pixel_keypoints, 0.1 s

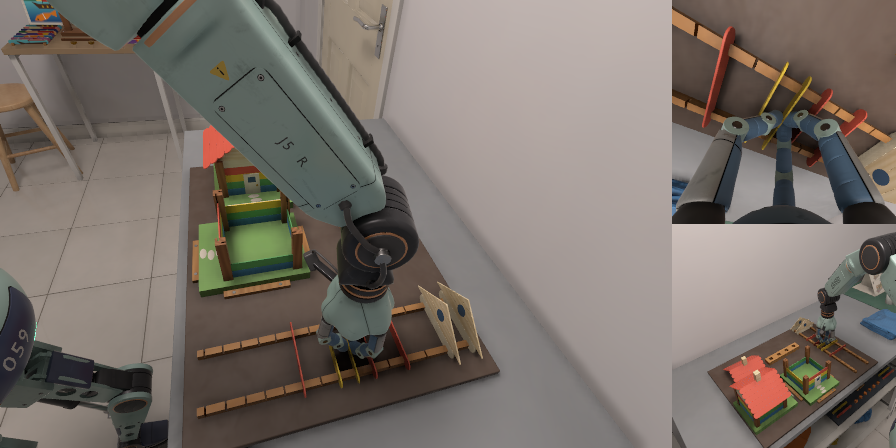R 21 179 515, -8 71 70, 96 -14 24, 0, tips 0 -9 146, 5 3 146, -6 3 145. Base. Camera 1320, 8 -71 -70

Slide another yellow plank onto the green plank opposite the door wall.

R523608499498680493528669506t500523485i473484475m529483475
